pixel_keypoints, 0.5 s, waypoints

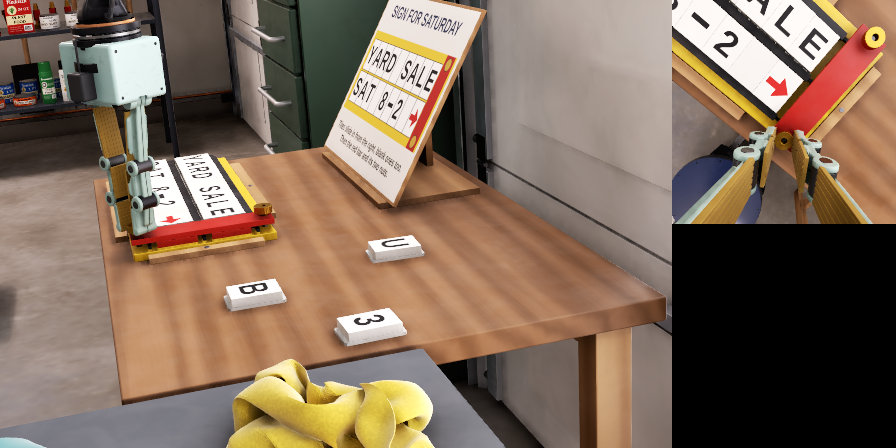R -277 -14 1425, 9 95 30, 73 14 -67, 24. Camera 456, -9 -95 -30

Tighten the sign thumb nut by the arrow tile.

R287356500301481496298486504
